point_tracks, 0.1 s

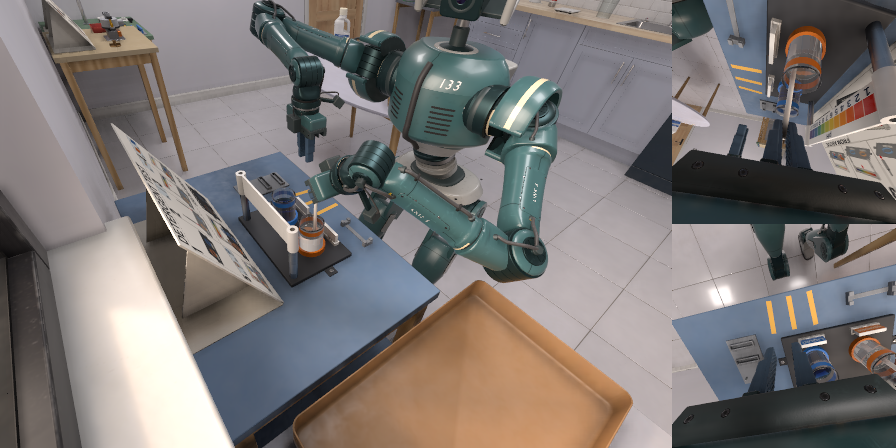R -79 -183 873, -7 74 67, 60 57 -56, 22. L -42 -69 713, -48 12 87, -80 36 -49, 7. Base. Camera 599, 7 -74 -67
0: (305.1, 109.5, 0.792)
1: (300.5, 150.0, 0.885)
2: (309.3, 157.2, 0.861)
10: (343.2, 177.4, 0.608)
11: (310.2, 192.9, 0.706)
12: (320.5, 189.0, 0.719)
base: (0.000, 0.000, 0.000)

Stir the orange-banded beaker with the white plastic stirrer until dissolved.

0: (305.0, 109.7, 0.792)
1: (300.4, 150.2, 0.885)
2: (309.3, 157.4, 0.861)
10: (344.6, 185.7, 0.590)
11: (312.2, 199.7, 0.690)
12: (320.1, 196.6, 0.699)
